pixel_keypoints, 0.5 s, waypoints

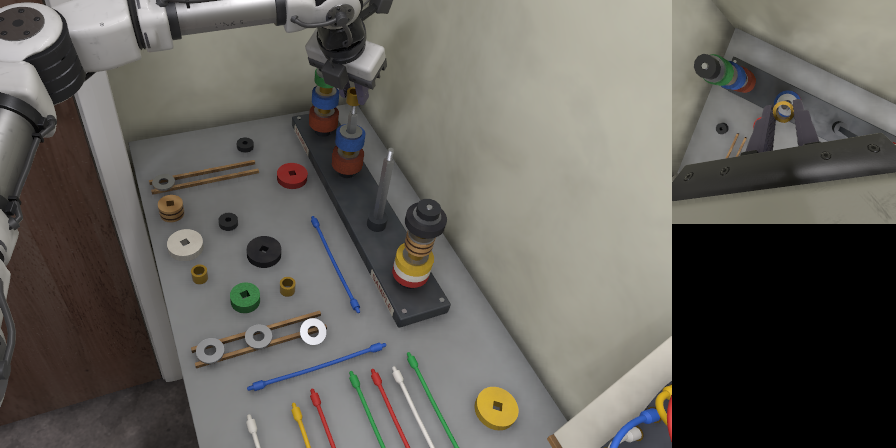R 29 -216 937, 15 34 93, 86 42 -29, 24. Base. Camera 1555, 8 -67 -74

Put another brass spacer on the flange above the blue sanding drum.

R508246517508307514526318517
